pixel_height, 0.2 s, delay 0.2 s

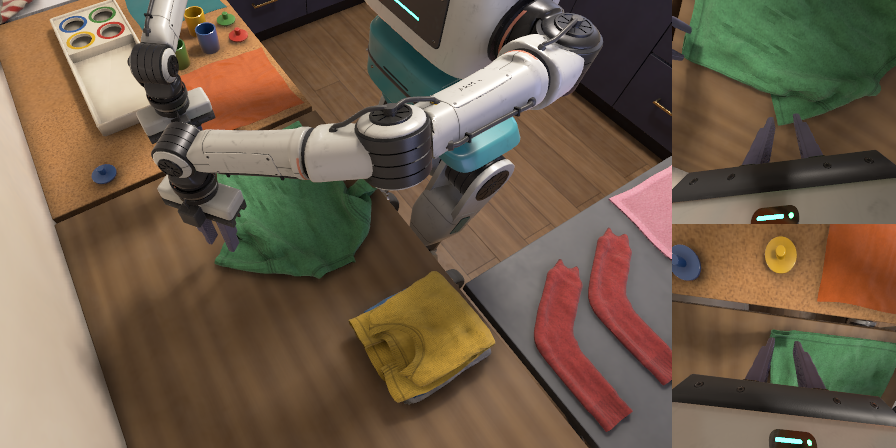R -305 758 612, 1 100 0, 86 -1 51, 35. L -220 738 410, 0 100 0, 93 0 -36, 35. Base. Camera 808, -1 86 52, 100 1 0

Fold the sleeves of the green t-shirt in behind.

R194165042500494501500 L222241063500498500500 B500500500
